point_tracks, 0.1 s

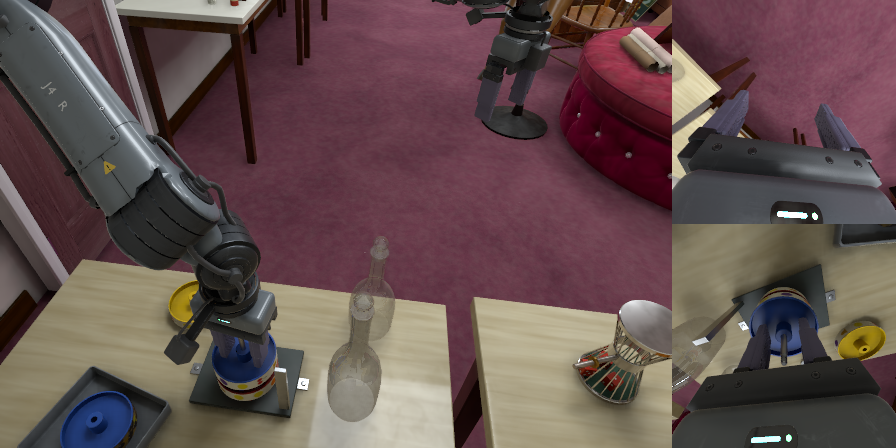R -132 180 605, -3 73 68, -96 -22 19, 41. L 298 -217 765, -3 73 68, 77 -42 48, 94. Base. Camera 627, 3 -73 -68
0: (231.4, 297.5, 0.523)
1: (262.5, 354.7, 0.599)
2: (223.3, 343.1, 0.611)
10: (522.1, 34.3, 0.683)
11: (518.0, 94.6, 0.792)
12: (481.0, 112.3, 0.737)
base: (0.000, 0.000, 0.000)

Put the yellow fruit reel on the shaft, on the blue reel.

0: (230.6, 294.1, 0.518)
1: (263.4, 352.5, 0.594)
2: (221.3, 340.1, 0.606)
10: (522.1, 34.3, 0.683)
11: (518.0, 94.5, 0.792)
12: (481.1, 112.2, 0.737)
